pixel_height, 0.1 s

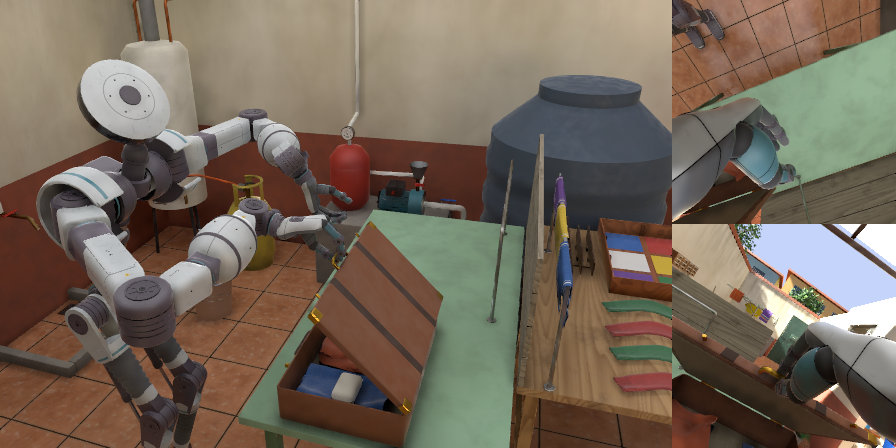R -16 735 1314, 61 77 -18, 74 -64 -22, 3, tips 21 44 153, 29 67 155, 6 68 154. L 9 791 1748, 95 30 -10, 30 -95 -3, 36, tips 21 -30 153, 29 -86 154, 6 -86 155. Base. Camera 1114, -1 44 90, 100 2 0

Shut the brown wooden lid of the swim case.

R328259359498499496497t500514495i499491497m500498500 L343206323500500500501t500500500i500500500m500500500 B500500500
